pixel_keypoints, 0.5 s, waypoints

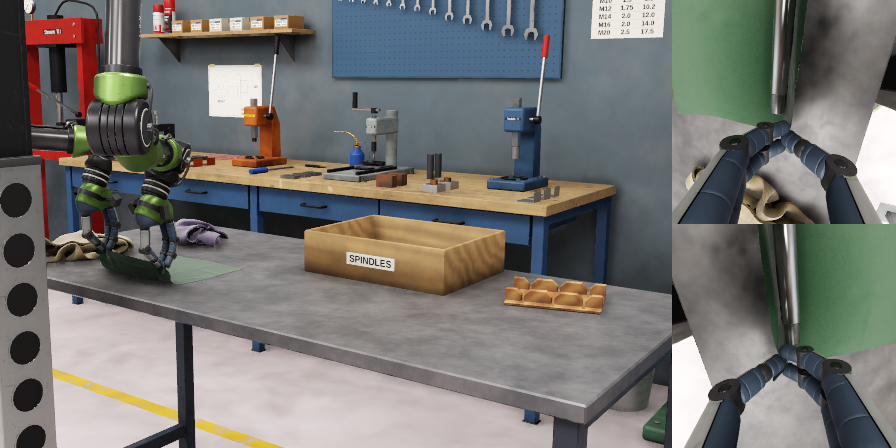R -385 81 1862, 10 95 30, 60 -30 74, 0, tips 0 -7 145, 12 4 147, -12 4 147. L -542 48 1976, 12 94 33, -60 33 -72, 0, tips 0 5 145, 12 -2 147, -12 -5 147. Base. Camera 458, 0 -99 -17

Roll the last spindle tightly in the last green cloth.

R332481519336559517343555517t500521489i500485492m500483491 L278466524282540519291535522t500479489i500516491m500515492 B500500500
